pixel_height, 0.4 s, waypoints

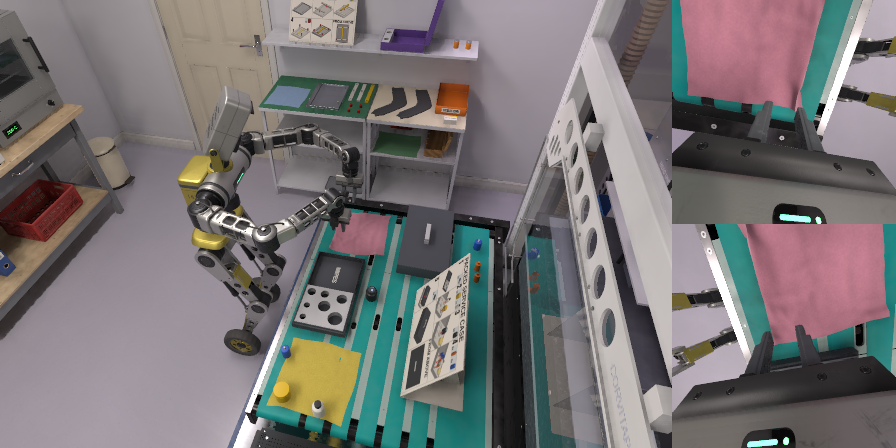R -38 1271 1221, 6 98 20, 97 0 -25, 32. L 9 1272 1396, -6 98 -20, -97 0 26, 32. Base. Camera 1370, -3 71 70, 100 4 0

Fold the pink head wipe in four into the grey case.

R353239065479494505504 L362206059521494495504 B500500500
